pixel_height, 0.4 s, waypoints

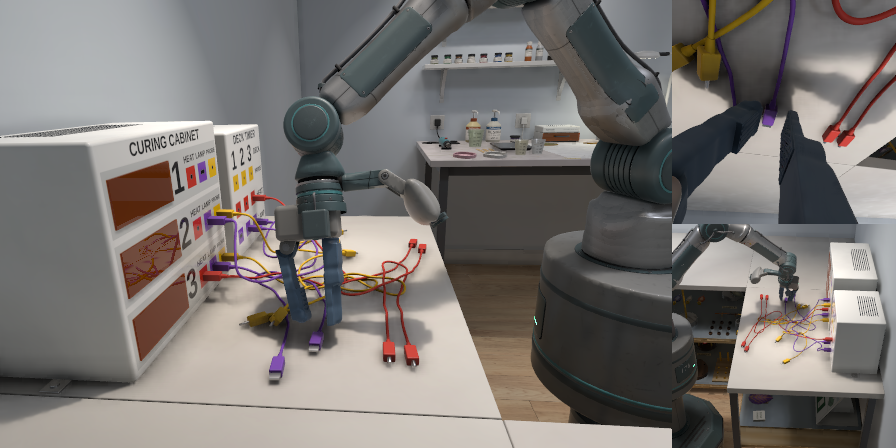R -17 278 495, 5 92 -38, 98 -11 -13, 25. Base. Camera 314, -1 30 96, 100 3 0

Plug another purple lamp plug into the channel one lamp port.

R324320027500500500496
